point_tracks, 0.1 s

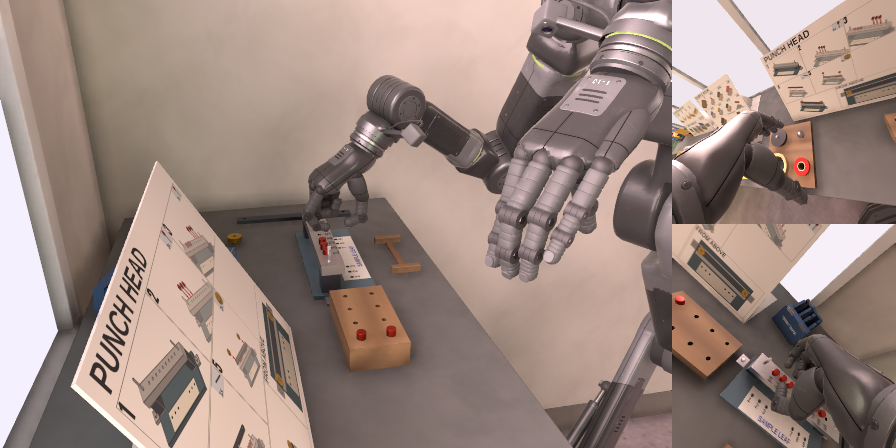R 1 11 906, 1 92 40, -94 15 -31, 13, tips 17 27 106, 17 67 108, 6 43 73, -10 40 64, -22 39 56. L 180 11 482, 2 92 39, 82 -24 52, 96, tips 15 12 123, 21 -106 124, 4 -106 125, -13 -107 122, -28 -104 102. Base. Camera 462, -1 -92 -40
0: (335.1, 157.7, 0.858)
1: (345.4, 228.1, 0.911)
2: (326.0, 231.2, 0.901)
3: (0.017, 0.027, 0.106)
4: (0.017, 0.067, 0.108)
5: (0.006, 0.043, 0.073)
6: (-0.010, 0.040, 0.064)
7: (-0.022, 0.039, 0.056)
10: (566.0, 94.7, 0.435)
11: (585.4, 220.3, 0.513)
12: (500.7, 254.8, 0.452)
13: (0.015, 0.012, 0.123)
14: (0.021, -0.106, 0.124)
15: (0.004, -0.106, 0.125)
16: (-0.013, -0.107, 0.122)
17: (-0.028, -0.104, 0.102)
base: (0.000, 0.000, 0.000)

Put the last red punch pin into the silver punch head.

0: (351.7, 171.8, 0.794)
1: (361.5, 246.6, 0.848)
2: (341.9, 250.9, 0.835)
3: (0.017, 0.027, 0.107)
5: (0.006, 0.044, 0.074)
6: (-0.010, 0.040, 0.066)
7: (-0.021, 0.039, 0.058)
10: (565.9, 94.6, 0.435)
11: (585.2, 220.2, 0.513)
12: (500.5, 254.7, 0.452)
